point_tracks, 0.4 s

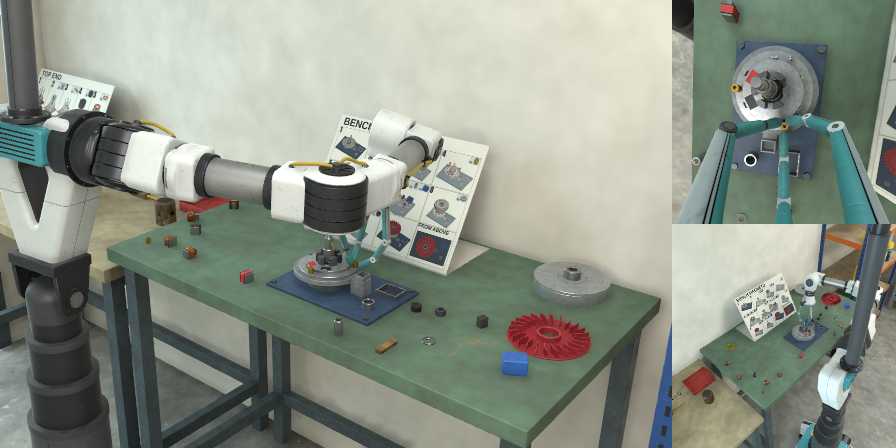R 41 75 1721, -23 88 42, 89 1 46, 11, tips 0 -10 200, 10 4 200, -13 8 200. Base. Camera 791, 1 -92 -38
0: (368.6, 208.4, 1.670)
1: (348.0, 258.9, 1.714)
2: (360.9, 258.7, 1.729)
3: (0.000, -0.010, 0.200)
4: (0.010, 0.004, 0.200)
5: (-0.013, 0.008, 0.200)
base: (0.000, 0.000, 0.000)

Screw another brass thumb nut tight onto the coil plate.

0: (369.0, 209.0, 1.671)
1: (351.3, 257.3, 1.727)
2: (358.7, 261.6, 1.717)
3: (0.000, 0.003, 0.195)
4: (-0.009, -0.003, 0.192)
5: (0.003, -0.001, 0.194)
